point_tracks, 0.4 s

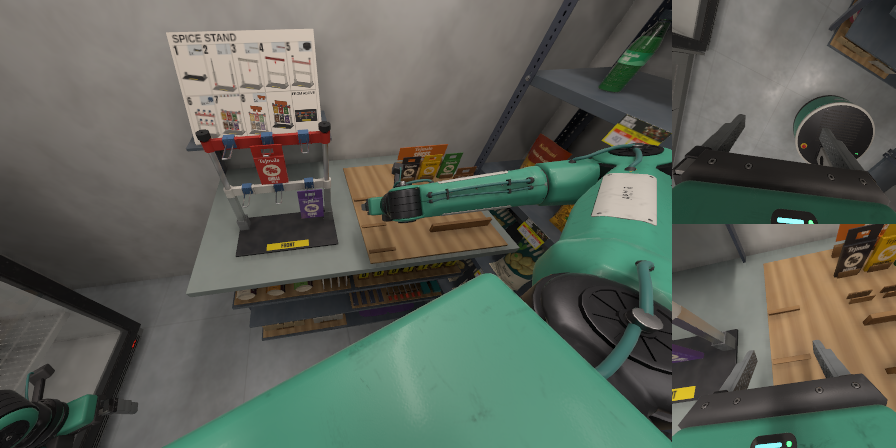R 134 -59 713, -10 -6 99, 99 -11 10, 83. L -521 441 495, 0 66 75, 90 -32 29, 110. Base. Head -26 49. Camera 1487, 0 -66 -75
0: (390.3, 203.7, 0.594)
1: (361.4, 206.3, 0.708)
2: (392.7, 202.9, 0.718)
10: (46.9, 423.1, 0.405)
11: (133.4, 406.0, 0.514)
12: (62.6, 440.2, 0.477)
base: (0.000, 0.000, 0.000)
head: (-0.447, 0.850)

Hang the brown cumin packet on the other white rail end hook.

0: (423.6, 193.4, 0.622)
1: (390.6, 197.5, 0.736)
2: (420.3, 194.5, 0.746)
10: (47.1, 423.0, 0.405)
11: (133.5, 406.0, 0.514)
12: (62.7, 440.1, 0.476)
head: (-0.445, 0.852)
